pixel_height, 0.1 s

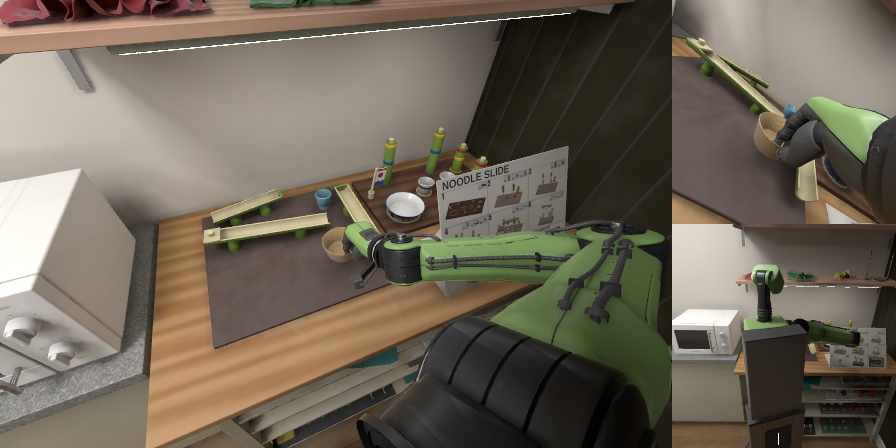R 40 539 444, -12 95 30, -39 -33 86, 0, tips 15 39 124, 25 52 125, 6 55 125, -10 42 57. Base. Head -40 45. Camera 643, 0 70 71, 100 0 0

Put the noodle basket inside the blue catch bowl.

R355243120504517502500t503517494i497491496m500491496r500500500 B500500500
